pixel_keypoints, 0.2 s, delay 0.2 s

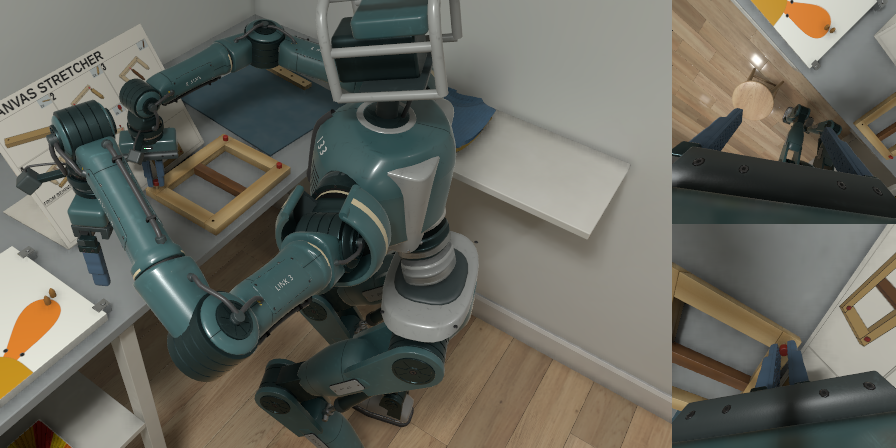R -386 -94 1380, -6 70 71, -98 9 -17, 11. L -322 33 936, -6 71 70, 6 -70 71, 110. Base. Camera 1772, 6 -71 -70

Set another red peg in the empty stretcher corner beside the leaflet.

R312371503326436503316437504 L263439500 B500500500
